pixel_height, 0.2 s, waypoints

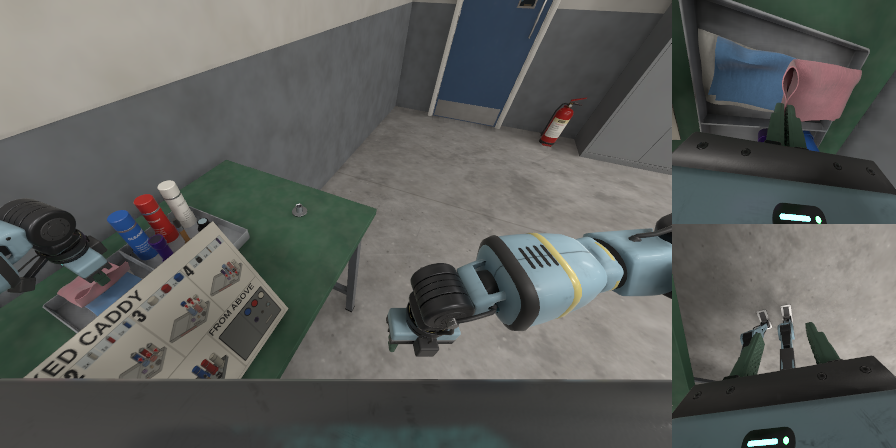R 149 539 182, -1 100 1, 100 1 1, 59. L -553 516 322, -18 98 8, -88 -19 42, 3. Base. Head 0 46. Camera 643, 0 72 70, 100 0 0

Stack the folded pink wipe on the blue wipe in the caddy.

R408344104 L106286112499500498497 B500500500 E499500
